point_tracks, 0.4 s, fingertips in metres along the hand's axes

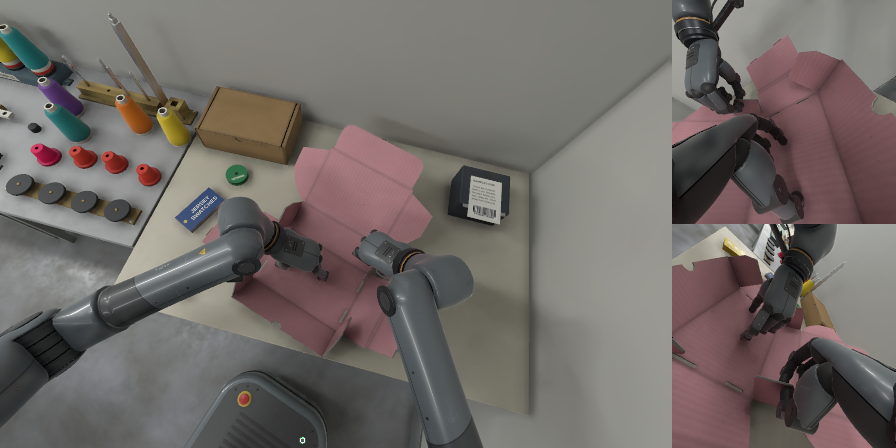R 80 81 651, 7 25 97, -75 -62 22, 0, tips 16 37 107, 24 50 109, 6 44 68, -13 40 60. L -74 104 690, -5 38 92, -98 -17 2, 46, tips 17 -4 120, 28 -89 121, 6 -44 75, -13 -40 67. Base. Camera 695, 5 -38 -92
0: (375.0, 251.7, 0.535)
1: (375.6, 263.2, 0.649)
2: (368.4, 257.2, 0.653)
3 thumb: (0.016, 0.037, 0.107)
4 index: (0.024, 0.050, 0.109)
5 middle: (0.006, 0.044, 0.068)
6 ring: (-0.013, 0.040, 0.060)
10: (299.5, 253.4, 0.579)
11: (288.5, 266.0, 0.691)
12: (316.6, 271.0, 0.690)
13 thumb: (0.017, -0.004, 0.120)
14 index: (0.028, -0.089, 0.121)
15 middle: (0.006, -0.044, 0.075)
16 ring: (-0.013, -0.040, 0.067)
base: (0.000, 0.000, 0.000)

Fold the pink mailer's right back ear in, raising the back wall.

0: (356.6, 281.2, 0.534)
1: (365.4, 281.2, 0.649)
2: (358.2, 275.2, 0.653)
3 thumb: (0.019, 0.050, 0.100)
4 index: (0.023, 0.036, 0.099)
5 middle: (0.006, 0.044, 0.065)
6 ring: (-0.013, 0.041, 0.058)
10: (299.5, 255.9, 0.596)
11: (287.8, 267.6, 0.706)
12: (315.0, 272.7, 0.706)
13 thumb: (0.016, -0.005, 0.121)
14 index: (0.028, -0.090, 0.122)
15 middle: (0.006, -0.044, 0.074)
16 ring: (-0.013, -0.040, 0.066)
